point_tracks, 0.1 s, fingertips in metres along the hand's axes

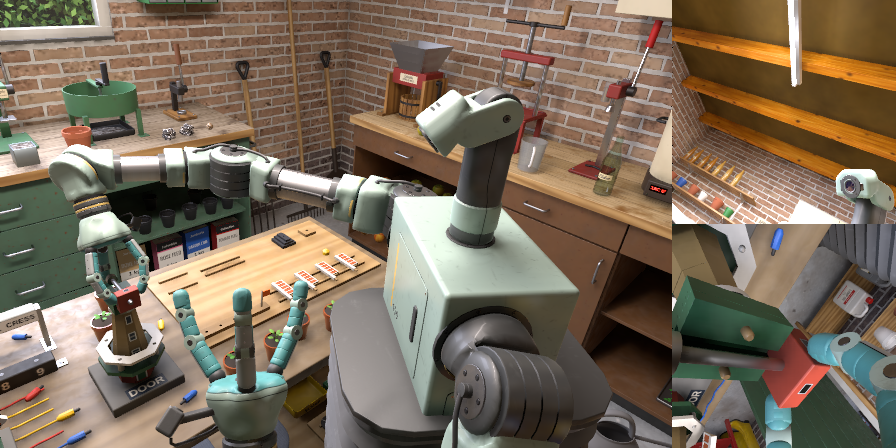R -400 125 902, 32 94 8, 62 -14 -77, 95, tips 0 -111 129, 25 11 149, -26 10 149. L -106 84 544, -7 -99 9, 19 -10 -98, 142, tips 0 82 147, 71 -41 147, -71 -41 147. Base. Camera 813, 5 -88 -48
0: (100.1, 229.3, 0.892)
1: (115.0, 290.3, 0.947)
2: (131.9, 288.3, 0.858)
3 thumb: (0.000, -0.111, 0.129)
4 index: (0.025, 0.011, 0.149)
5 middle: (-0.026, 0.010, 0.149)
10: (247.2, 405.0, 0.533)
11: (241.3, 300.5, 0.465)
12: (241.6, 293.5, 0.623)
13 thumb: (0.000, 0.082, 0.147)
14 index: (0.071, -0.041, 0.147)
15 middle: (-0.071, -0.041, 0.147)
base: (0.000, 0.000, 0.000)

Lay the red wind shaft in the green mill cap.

0: (101.1, 232.6, 0.896)
1: (116.9, 293.1, 0.945)
2: (131.6, 291.6, 0.867)
3 thumb: (0.000, -0.112, 0.128)
4 index: (0.012, 0.008, 0.146)
5 middle: (-0.012, 0.008, 0.145)
10: (247.1, 405.1, 0.533)
11: (241.5, 300.5, 0.465)
12: (241.6, 293.7, 0.623)
